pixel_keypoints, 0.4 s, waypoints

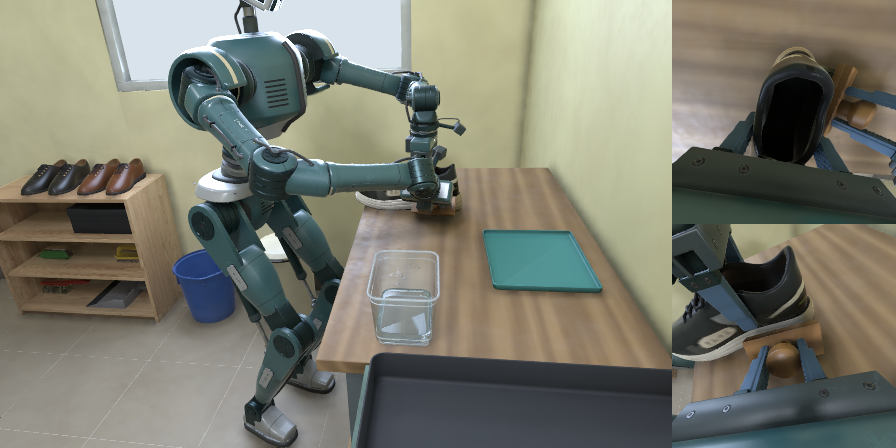R 235 -52 1199, 31 22 93, 93 13 -34, 37. L 227 -113 1271, 7 90 43, -34 43 -83, 70. Base. Camera 517, -7 -91 -42

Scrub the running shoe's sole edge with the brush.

R597447495598467491606468501 L587366500582442501590426495 B500500500
